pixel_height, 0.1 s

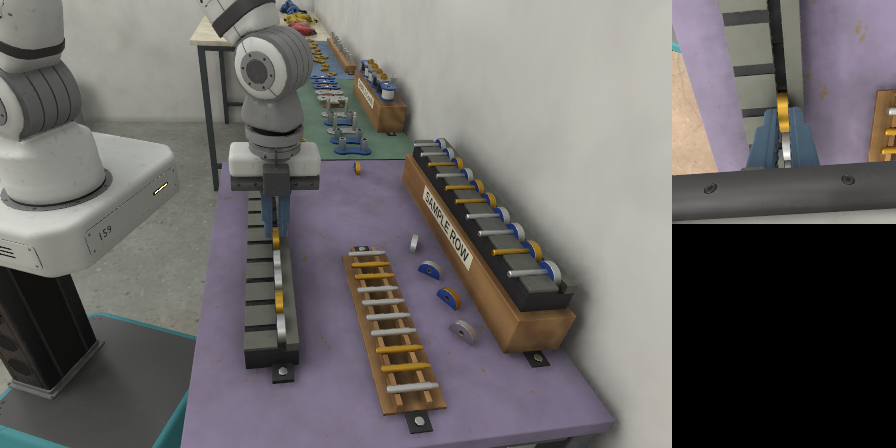R -63 342 480, -1 100 1, 99 1 16, 9. Camera 404, 4 57 82, 100 -7 0

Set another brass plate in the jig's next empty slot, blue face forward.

R276228059500500500491
